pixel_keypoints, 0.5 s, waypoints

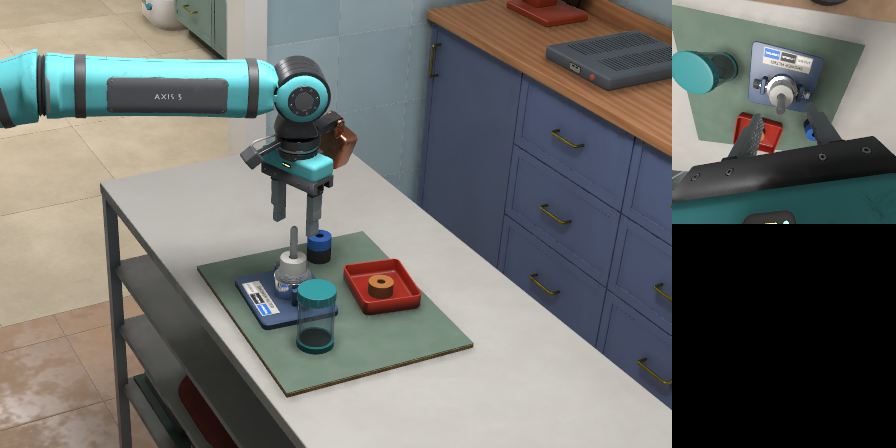R -64 -6 1779, -4 87 49, -75 -35 56, 60. Camera 1024, 4 -87 -49

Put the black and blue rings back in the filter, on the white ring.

R485418584
